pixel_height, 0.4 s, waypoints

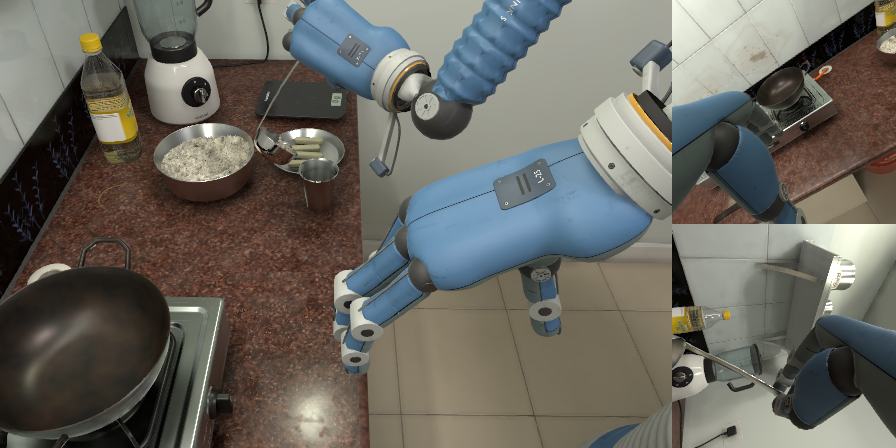R -41 423 903, -21 32 92, -79 -61 3, 0, tips 27 60 197, 38 83 199, 7 84 198, -21 84 192. L 116 437 331, 1 100 0, 100 -1 -1, 154, tips 27 17 196, 37 -167 198, 7 -168 200, -22 -169 194. Camera 749, 0 69 73, 100 -1 0

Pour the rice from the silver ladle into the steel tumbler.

R350054295484505516500t502521492i498487495m500494497r500498499 L451316312500500501500
